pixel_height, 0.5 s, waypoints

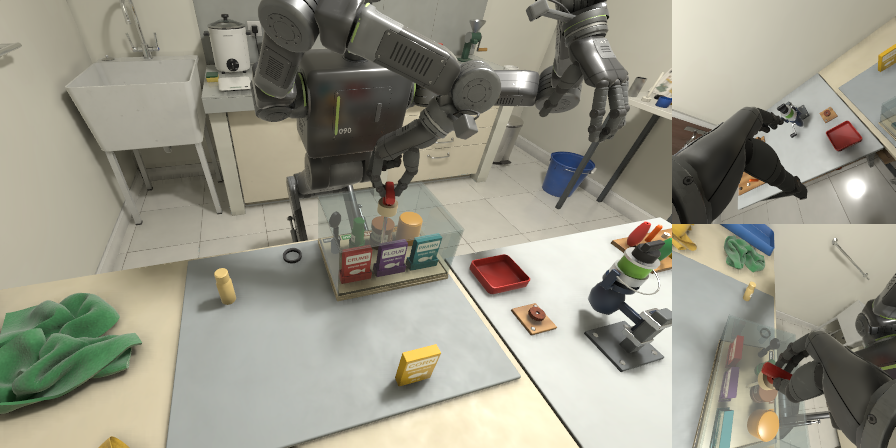R 114 343 525, 0 100 0, -98 0 17, 12, tips 15 33 124, 23 59 125, 4 61 125, -10 43 56, -22 42 51. L 445 225 585, 0 100 0, -31 0 95, 96, tips 15 12 123, 21 -106 124, 4 -106 125, -13 -107 122, -28 -104 102. Base. Camera 550, 2 64 77, 100 -2 0

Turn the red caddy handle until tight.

R389188207500496500506t500498500i501503500m503504500r500500500l501500500 L569121326 B500500500
